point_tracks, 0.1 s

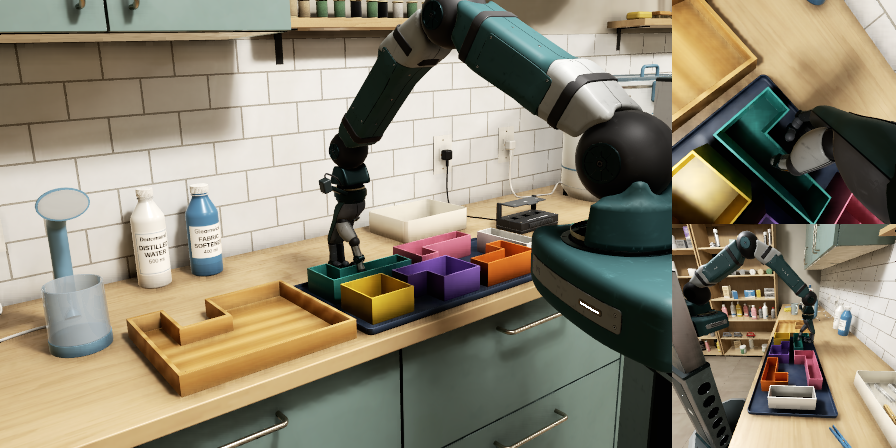R 44 89 1224, 40 88 -27, -46 45 77, 14, tips 15 39 124, 23 68 98, 5 70 103. Base. Camera 441, -4 -97 -25
0: (332.8, 215.0, 1.256)
1: (361.3, 264.1, 1.211)
2: (352.9, 270.9, 1.237)
3: (0.015, 0.039, 0.124)
4: (0.023, 0.068, 0.098)
5: (0.005, 0.070, 0.103)
base: (0.000, 0.000, 0.000)

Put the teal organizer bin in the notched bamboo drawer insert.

0: (333.8, 218.0, 1.256)
1: (362.2, 267.2, 1.211)
2: (353.8, 273.9, 1.238)
3: (0.015, 0.040, 0.124)
